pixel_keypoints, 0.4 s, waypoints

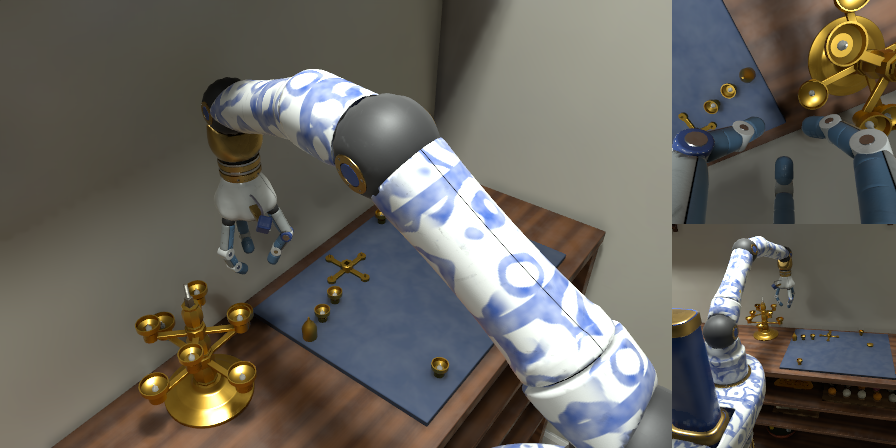R -127 48 957, 5 81 58, -99 -2 11, 39, tips 0 -28 147, 24 13 147, -24 14 147. Base. Camera 802, -3 -80 -60

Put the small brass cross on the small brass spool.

R456488622478569620442572611t500500500i500500500m500500500 B500500500
